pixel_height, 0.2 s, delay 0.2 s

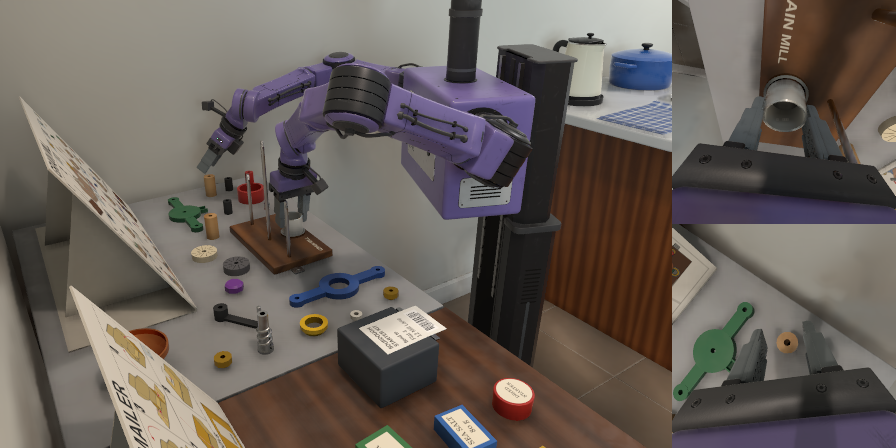R -359 520 1448, -60 79 14, 22 0 98, 45. L -114 557 1175, -11 98 18, -85 0 -53, 47. Base. Camera 613, -1 44 90, 100 2 0

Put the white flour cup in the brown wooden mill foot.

R207163093 L290218053500500500490 B500500500
